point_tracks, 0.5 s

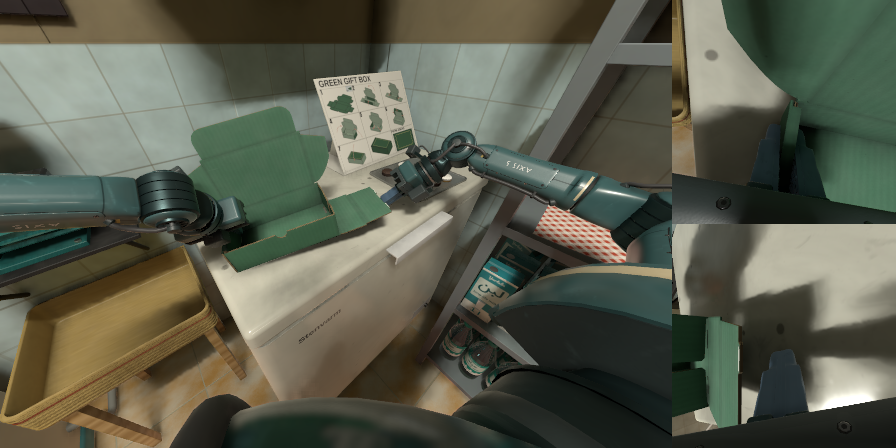R 107 -48 564, -72 51 47, 63 19 76, 0. L -225 15 492, -4 22 97, 93 -34 12, 9. Base. Camera 350, 0 -78 -63
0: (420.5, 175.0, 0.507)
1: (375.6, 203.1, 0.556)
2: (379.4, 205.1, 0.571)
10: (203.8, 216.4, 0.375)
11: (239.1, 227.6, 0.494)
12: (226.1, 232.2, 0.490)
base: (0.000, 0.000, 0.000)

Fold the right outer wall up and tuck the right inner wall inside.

0: (404.0, 176.5, 0.496)
1: (359.6, 205.0, 0.545)
2: (364.0, 207.0, 0.560)
10: (215.3, 215.4, 0.382)
11: (239.6, 230.0, 0.498)
12: (230.2, 232.2, 0.494)
